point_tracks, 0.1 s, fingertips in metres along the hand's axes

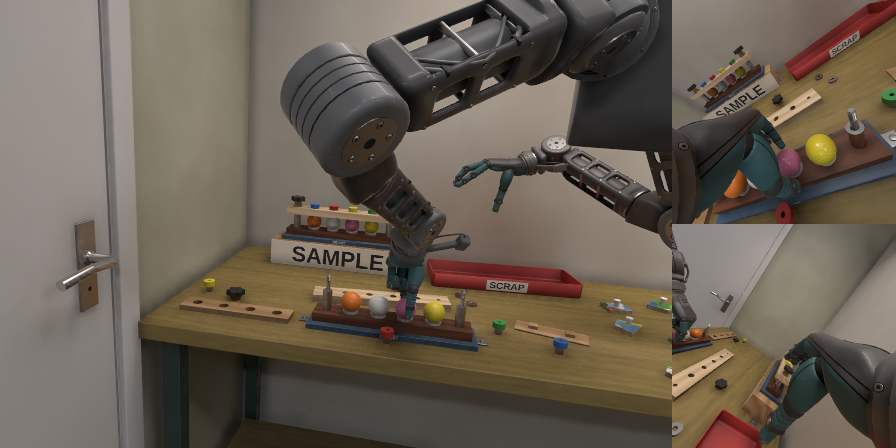R 364 -73 1187, -55 82 18, -84 -54 -10, 96, tips 15 -12 123, 21 106 124, 4 106 125, -13 107 122. L 138 159 908, -6 97 22, 0 22 -98, 34, tips 15 -13 124, 15 -80 125, 7 -44 69, -10 -40 63. Base. Camera 1263, 6 -97 -22
0: (505.6, 155.1, 1.165)
1: (495.0, 206.7, 1.192)
2: (458.6, 182.1, 1.181)
3 thumb: (0.015, -0.012, 0.123)
4 index: (0.021, 0.106, 0.124)
5 middle: (0.004, 0.106, 0.125)
6 ring: (-0.013, 0.107, 0.122)
10: (410.7, 245.2, 0.881)
11: (407.2, 309.6, 0.882)
12: (403.1, 298.8, 0.934)
13 thumb: (0.015, -0.013, 0.124)
14 index: (0.015, -0.080, 0.125)
15 middle: (0.007, -0.044, 0.069)
16 ring: (-0.010, -0.040, 0.063)
base: (0.000, 0.000, 0.000)

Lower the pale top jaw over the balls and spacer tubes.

0: (505.6, 155.0, 1.165)
1: (495.0, 206.7, 1.192)
2: (458.6, 182.1, 1.181)
10: (410.7, 244.7, 0.881)
11: (407.3, 309.1, 0.881)
12: (403.1, 298.4, 0.934)
14 index: (0.015, -0.081, 0.125)
15 middle: (0.007, -0.044, 0.073)
16 ring: (-0.010, -0.040, 0.065)
